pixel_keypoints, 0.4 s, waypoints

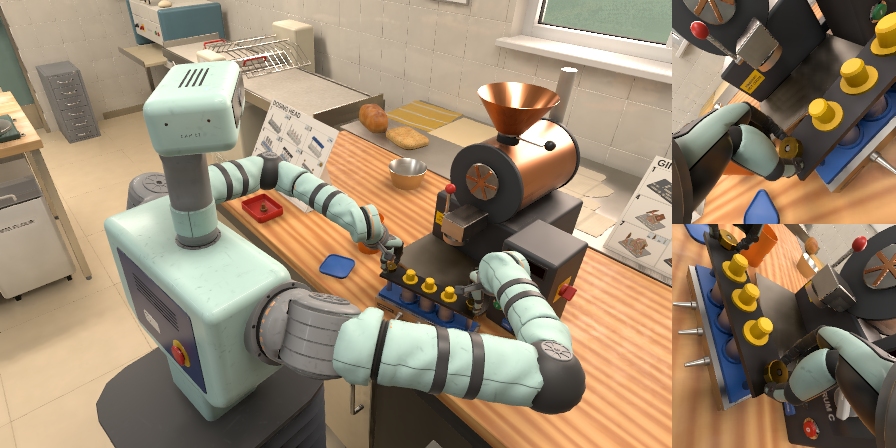R 315 182 1042, 1 83 56, 8 -56 82, 14, tips 12 21 104, 13 57 105, 6 36 58. L 139 108 1154, 1 82 57, -69 42 -59, 14, tips 13 -21 104, 13 -58 105, 5 -36 60. Base. Camera 870, -1 -82 -57

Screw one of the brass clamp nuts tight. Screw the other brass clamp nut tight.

R644556500632619509637613492t503510498i501492498m500500497 L555504501549561509556562492t501489497i502510497m500500495 B500500500
